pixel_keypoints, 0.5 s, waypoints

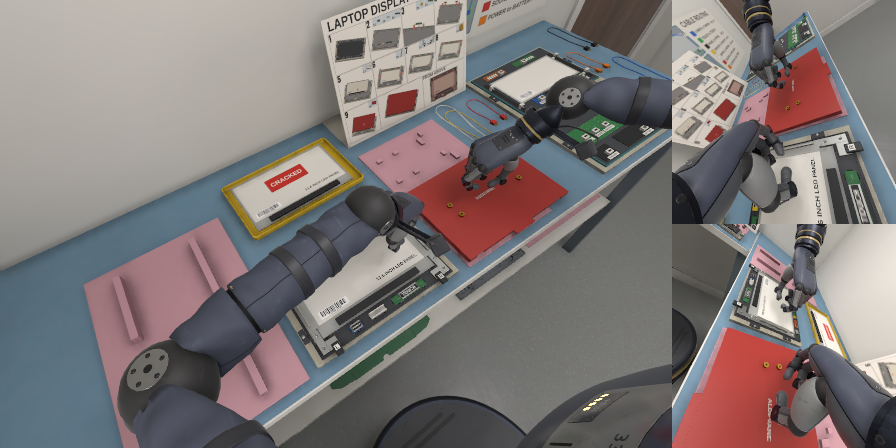R 309 -77 753, 1 58 81, -98 16 -11, 9, tips 18 30 107, 18 64 108, 6 43 74, -10 40 66, -21 40 59. L 131 25 692, 7 56 83, -57 70 -43, 9, tips 18 -30 106, 18 -64 107, 7 -43 74, -10 -41 66, -22 -39 59. Base. Camera 634, -5 -58 -82

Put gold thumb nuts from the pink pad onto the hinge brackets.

R689338599671401585662401588t500500500i500500500m500500500l499500500 L618398617604463602609446605t500500500i500501500m500500500r500500500l500500500 B500500500
